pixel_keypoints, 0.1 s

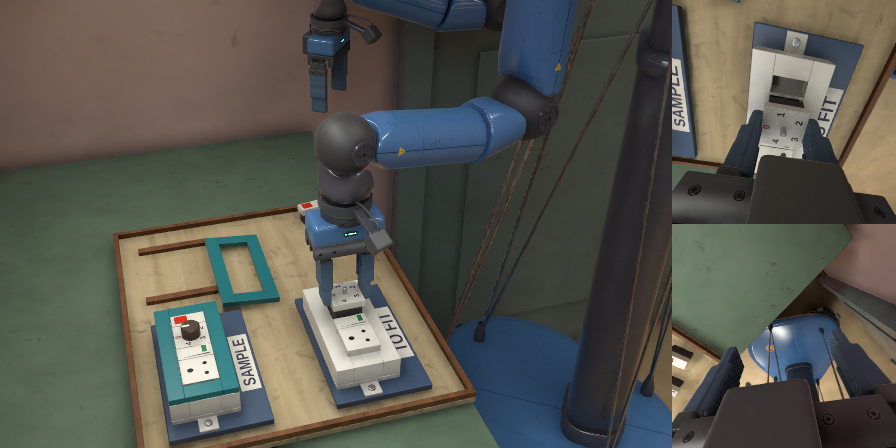R -12 -242 1517, 0 84 55, 34 -52 79, 94. L 12 89 1105, 0 84 55, 96 -16 24, 44. Base. Camera 775, 0 -84 -55

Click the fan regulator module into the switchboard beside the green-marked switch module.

R492213500 L508489502527595501488605503 B500500500
